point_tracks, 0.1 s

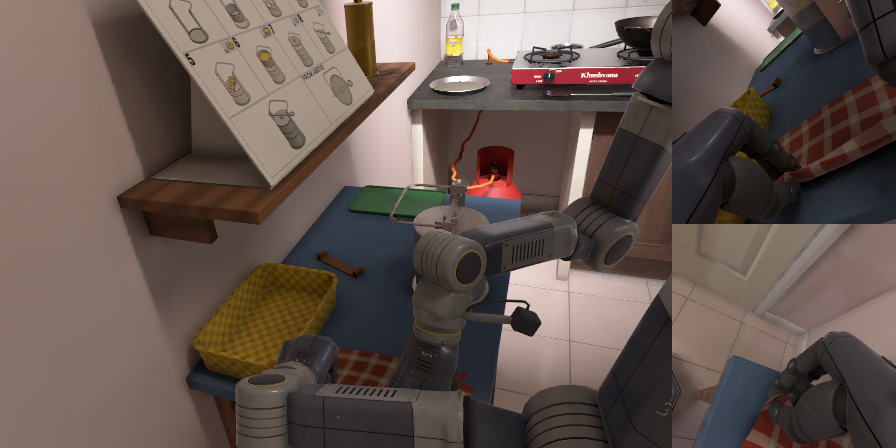R 143 272 654, 25 72 65, -53 66 -54, 0, tips 15 39 123, 23 51 125, 6 50 125, -10 43 56, -22 41 51. L -16 244 730, 10 63 77, -18 77 -61, 0, tips 15 -36 124, 24 -48 125, 5 -47 124, -10 -43 56, -22 -42 51. Base. Camera 590, -10 -86 -50
0: (429.1, 376.2, 0.576)
1: (442.5, 414.8, 0.659)
2: (436.6, 427.7, 0.648)
3: (0.015, 0.039, 0.123)
4: (0.023, 0.051, 0.125)
5: (0.006, 0.050, 0.125)
6: (-0.010, 0.043, 0.056)
7: (-0.022, 0.041, 0.051)
10: (314.0, 348.5, 0.637)
11: (323.5, 388.6, 0.723)
12: (326.1, 375.9, 0.736)
13: (0.015, -0.036, 0.124)
14: (0.024, -0.048, 0.125)
15: (0.005, -0.047, 0.124)
16: (-0.010, -0.043, 0.056)
17: (-0.022, -0.042, 0.051)
base: (0.000, 0.000, 0.000)

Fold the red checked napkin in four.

0: (429.0, 376.0, 0.576)
1: (442.4, 414.6, 0.659)
2: (436.5, 427.5, 0.649)
3: (0.016, 0.045, 0.120)
4: (0.023, 0.051, 0.124)
5: (0.006, 0.051, 0.123)
6: (-0.010, 0.042, 0.058)
7: (-0.021, 0.041, 0.052)
10: (314.0, 348.8, 0.638)
11: (323.5, 389.0, 0.724)
12: (326.1, 376.3, 0.736)
13: (0.016, -0.046, 0.121)
14: (0.023, -0.048, 0.125)
15: (0.006, -0.050, 0.124)
16: (-0.011, -0.042, 0.058)
17: (-0.022, -0.041, 0.052)
